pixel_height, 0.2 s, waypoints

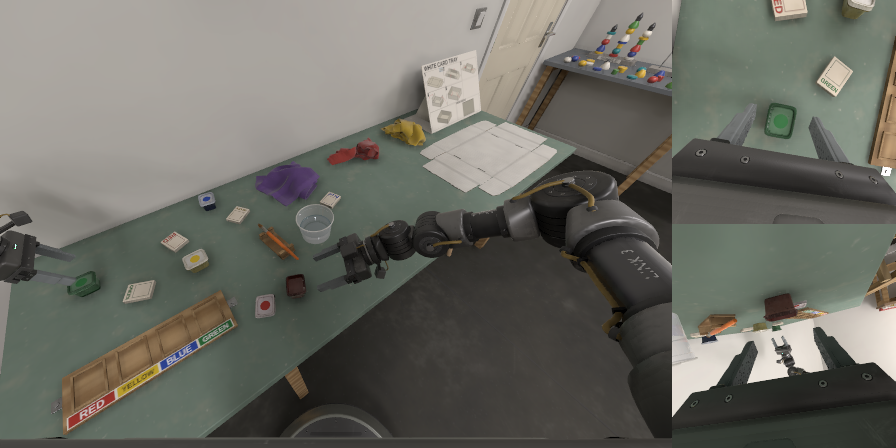R -40 560 342, -89 42 -15, 17 0 -99, 79. L -670 546 342, 34 91 24, 59 -1 -81, 74. Base. Head 0 48. Camera 640, 0 74 67, 100 0 0

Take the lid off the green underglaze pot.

R319270080 L078273065500500500500 B500500500
